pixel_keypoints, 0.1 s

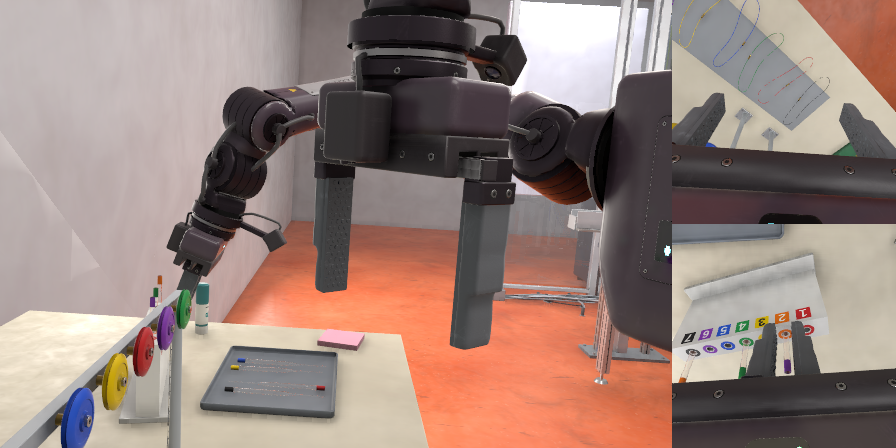R -217 118 858, -40 91 12, 2 14 -99, 14. L 33 41 364, -6 99 15, 59 15 -79, 110. Camera 397, 6 -99 -15

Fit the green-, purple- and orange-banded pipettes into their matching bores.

R371510500 L571291500640650500491568500
